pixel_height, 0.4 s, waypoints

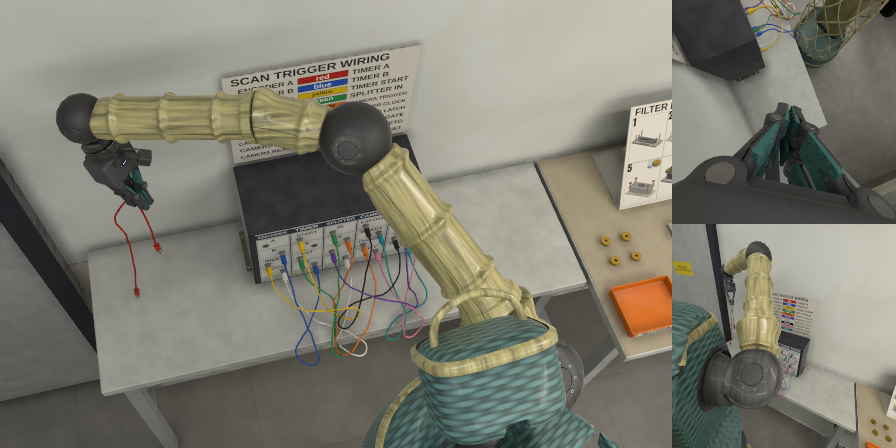R -352 1265 766, 23 97 -10, -42 0 -91, 2. Base. Camera 1729, 3 87 49, 100 -3 0

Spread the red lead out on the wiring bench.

R137197463500500500498 B500500500
